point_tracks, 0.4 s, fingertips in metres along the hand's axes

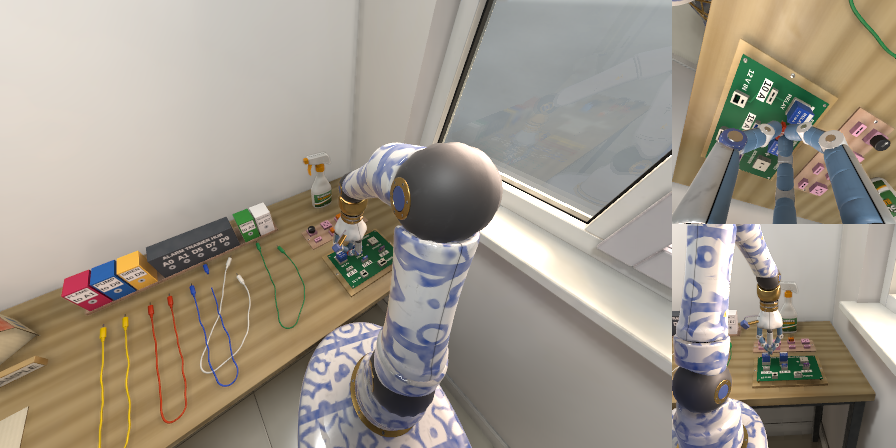R 42 82 720, -1 68 74, -55 -62 56, 3, tips 0 -11 147, 6 6 145, -7 6 145. Camera 1538, 0 -69 -73
0: (350.0, 223.3, 0.632)
1: (350.1, 251.0, 0.713)
2: (345.9, 246.1, 0.726)
3 thumb: (0.000, -0.011, 0.147)
4 index: (0.006, 0.006, 0.145)
5 middle: (-0.007, 0.006, 0.145)

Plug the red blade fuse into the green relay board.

0: (350.1, 236.8, 0.634)
1: (349.9, 262.9, 0.715)
2: (346.2, 258.5, 0.727)
3 thumb: (0.000, -0.001, 0.142)
4 index: (0.000, -0.001, 0.140)
5 middle: (0.001, 0.000, 0.140)
